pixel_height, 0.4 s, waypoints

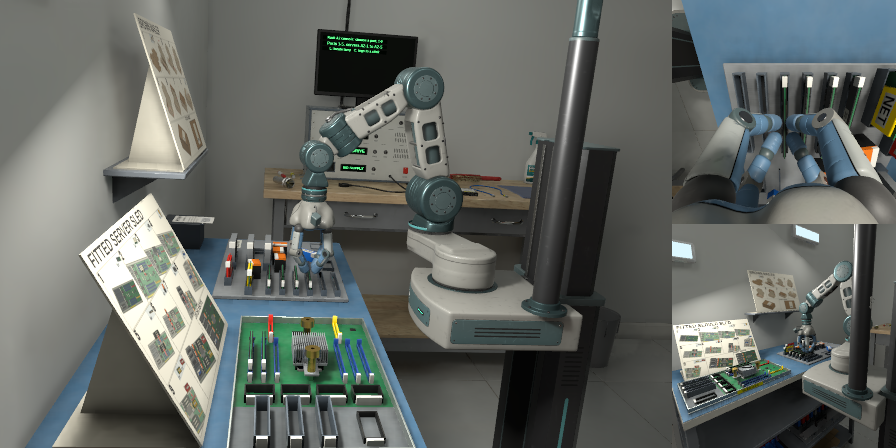R -34 423 1398, 0 100 0, -77 0 63, 16, tips 0 -17 157, 17 0 157, 0 17 157, -17 0 157. Base. Camera 486, 1 22 97, 100 -7 0

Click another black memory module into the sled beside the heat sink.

R309267056500500500507t500496500i504500500m500504500r496500500 B500500500
